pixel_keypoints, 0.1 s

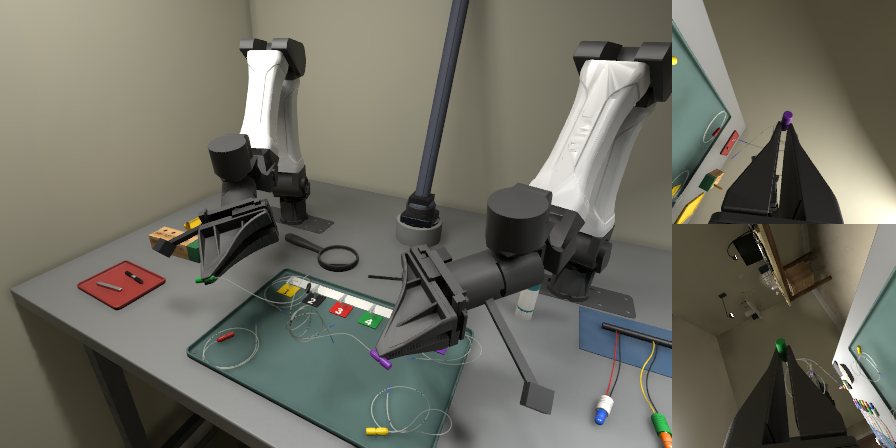R -166 66 498, 21 60 -78, 22 74 63, 7. L 53 130 394, -95 30 -11, -14 -71 -69, 7. Camera 422, -1 -89 -46

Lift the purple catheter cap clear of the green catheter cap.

R373492485366571492375586488 L659628517556676523557692514
